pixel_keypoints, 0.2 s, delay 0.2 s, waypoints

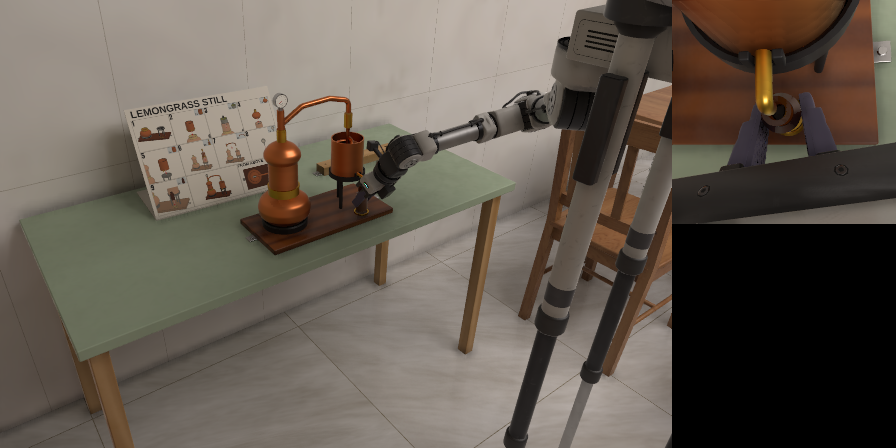R 69 -66 1502, -43 48 77, 70 -36 61, 29. Base. Camera 1493, 1 -86 -52

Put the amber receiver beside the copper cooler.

R546430502522468508527464497 B500500500
